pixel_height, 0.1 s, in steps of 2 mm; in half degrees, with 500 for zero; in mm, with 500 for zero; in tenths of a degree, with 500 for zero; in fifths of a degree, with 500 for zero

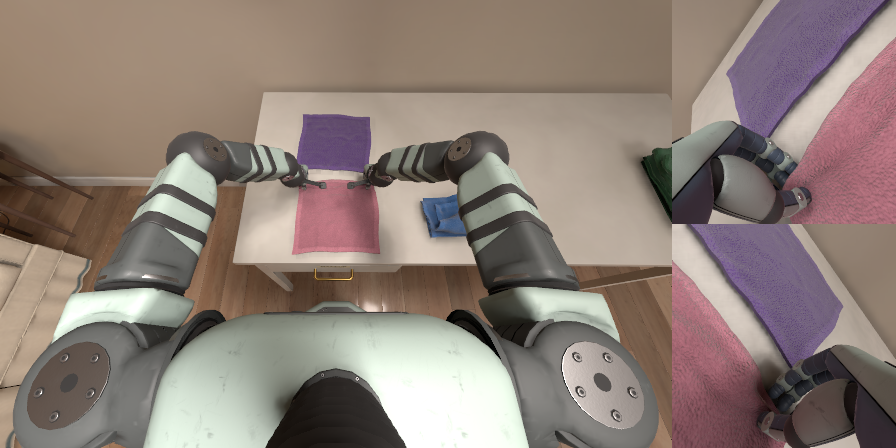R 111 733 482, -1 100 -5, -2 5 100, 12, tips 12 27 104, 18 53 105, 3 51 105, -11 44 102. L -112 733 479, -1 100 -6, 2 -6 -100, 10, tips 13 -27 104, 17 -50 106, 3 -49 105, -10 -46 103. Base. Head 0 66. Camera 1546, 0 91 41, 100 0 0

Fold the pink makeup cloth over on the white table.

R366184406500500500488t500504500i500495500m500495500r500495500 L304185405499500500490t500496500i500506500m500505500r500506500 B500500500
